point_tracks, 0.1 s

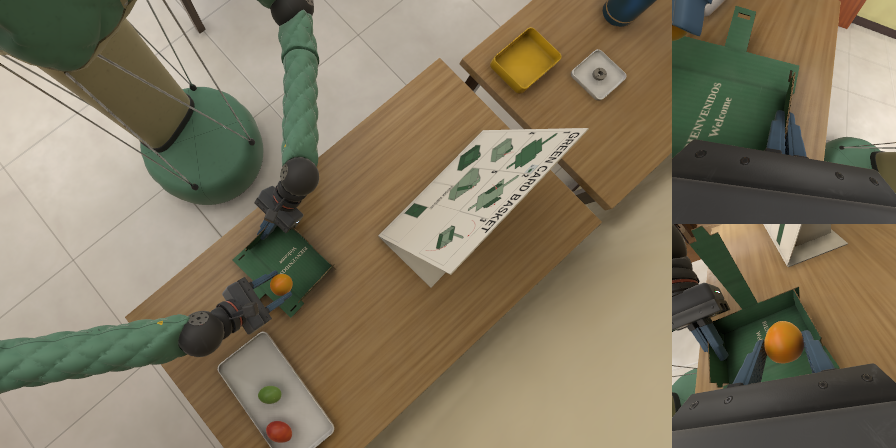R -135 147 879, 64 -34 69, 57 81 -13, 50. L -189 24 963, -51 64 58, -73 -68 10, 1. Camera 1759, 0 -16 -99
0: (236.6, 310.3, 0.797)
1: (270.2, 272.8, 0.884)
2: (286.3, 297.1, 0.875)
10: (282.4, 201.6, 0.894)
11: (259.7, 229.6, 0.964)
12: (265.5, 235.2, 0.962)

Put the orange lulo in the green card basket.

0: (248.8, 292.0, 0.806)
1: (279.1, 256.6, 0.893)
2: (294.6, 276.0, 0.886)
10: (282.4, 201.4, 0.894)
11: (259.9, 229.6, 0.964)
12: (265.3, 234.9, 0.962)
